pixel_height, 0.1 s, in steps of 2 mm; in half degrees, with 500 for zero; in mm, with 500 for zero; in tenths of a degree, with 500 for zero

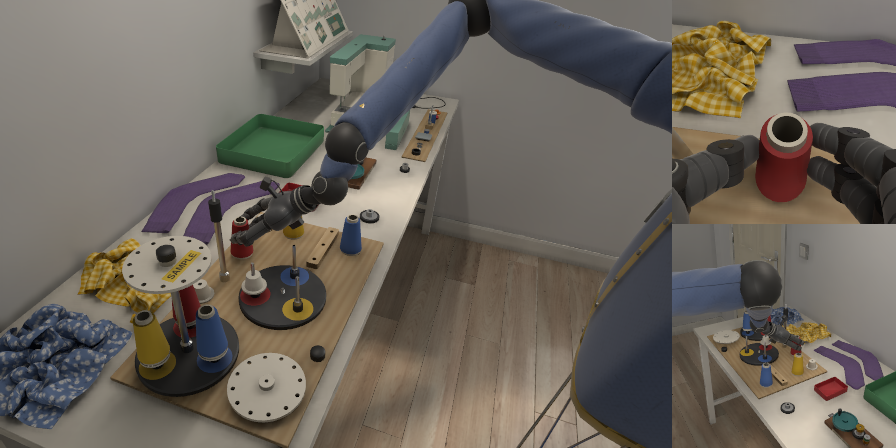R -197 667 891, -77 61 21, 26 0 96, 36, tips 0 -30 176, 15 28 177, -15 30 178. Base. Camera 1503, 2 58 81, 100 -4 0

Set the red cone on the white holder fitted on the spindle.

R244224432500498500485t500509497i500495499m500491498 B500500500
